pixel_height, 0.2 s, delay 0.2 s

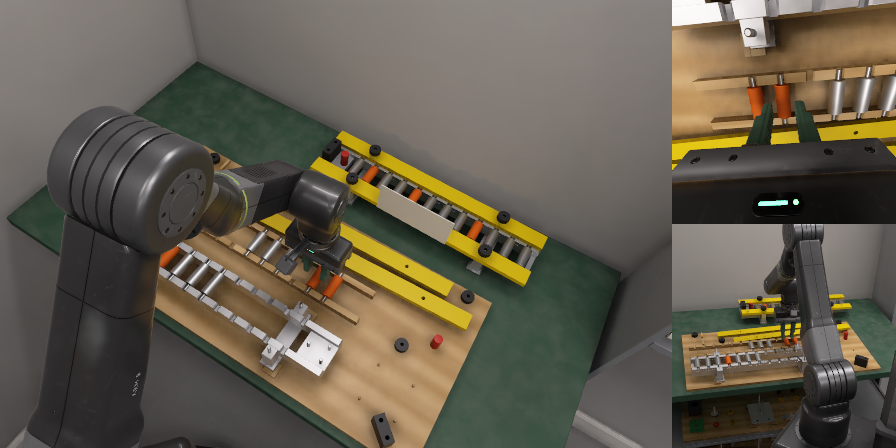R 18 847 445, 0 100 0, -85 0 52, 26. Base. Camera 905, 5 84 54, 100 -6 0

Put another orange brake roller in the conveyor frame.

R316274036500500500500 B500500500
